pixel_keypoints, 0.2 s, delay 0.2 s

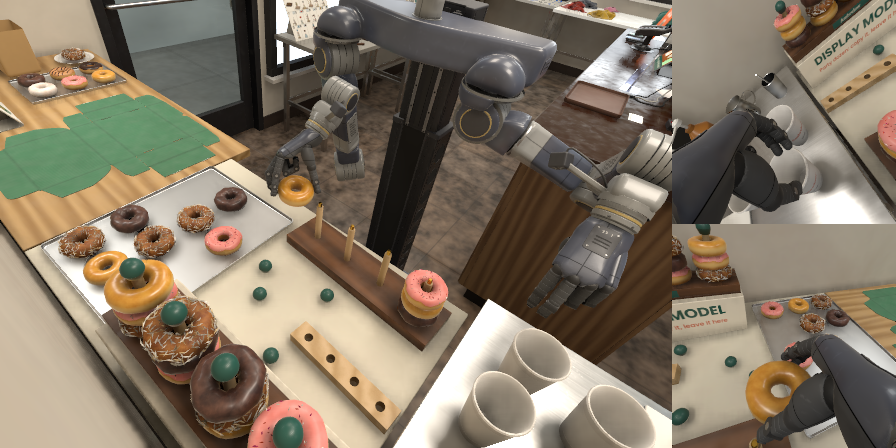R -93 -82 821, 2 97 24, -98 7 -20, 84, tips 15 -3 126, 23 98 126, 6 94 125, -10 42 57, -22 41 52. L 330 110 559, -10 72 68, 65 -48 60, 39, tips 15 -20 125, 24 -74 125, 6 -74 125, -10 -40 66, -21 -39 59. Base. Camera 689, 9 -72 -68

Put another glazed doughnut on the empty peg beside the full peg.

R495385440515466441475470444t500503501i500500500m501497500r500500500l501499501 L750524500712585502701620497t500500500i500500500m500500500l500500499 B500500500
